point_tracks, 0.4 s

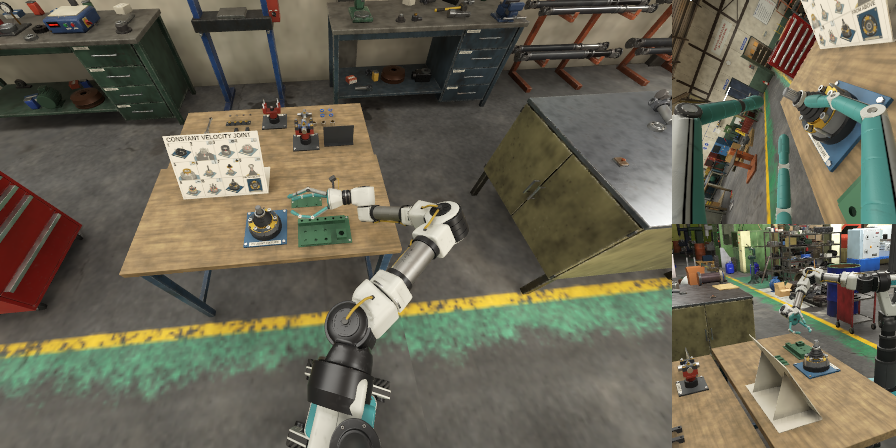R -175 -87 1024, -99 9 9, 12 54 83, 59, tips 0 -36 199, 31 18 199, -31 18 199. Base. Head -76 56. Camera 989, 0 -55 -83
0: (321.1, 198.7, 1.013)
1: (289.1, 195.4, 0.991)
2: (294.3, 207.3, 1.057)
3: (0.000, -0.036, 0.199)
4: (0.031, 0.018, 0.199)
5: (-0.031, 0.018, 0.199)
base: (0.000, 0.000, 0.000)
head: (-1.325, 0.977)

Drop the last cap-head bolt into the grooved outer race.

done
